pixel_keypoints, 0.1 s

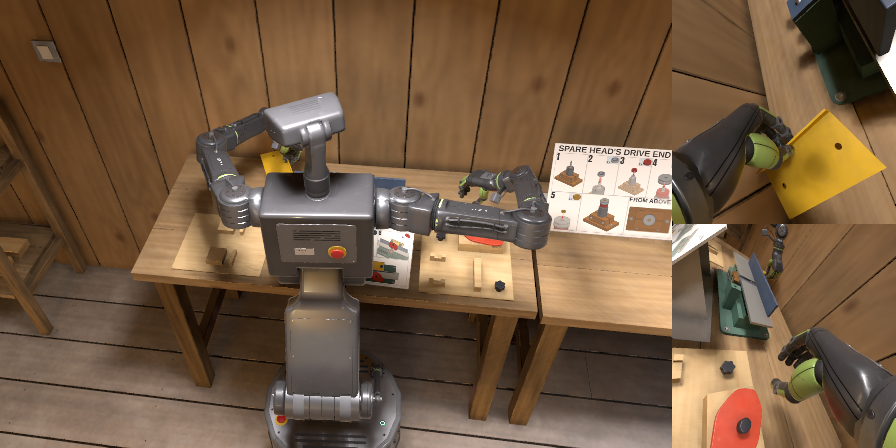R 425 -81 1916, -16 55 82, -71 -64 29, 30, tips 15 24 124, 21 70 125, 4 69 125, -13 70 122, -28 72 109. L -177 -238 2215, -26 56 79, -95 -2 -31, 0, tips 17 -40 124, 25 -54 124, 4 -52 125, -12 -49 120, -28 -51 109. Base. Camera 1501, -3 -70 -72

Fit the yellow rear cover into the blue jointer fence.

R645426500636467501626454499t500500500i499500500m500501500r500499500l500501500 L466354492456390488461389490t502467481i495518491m501509495r501501500l500500500
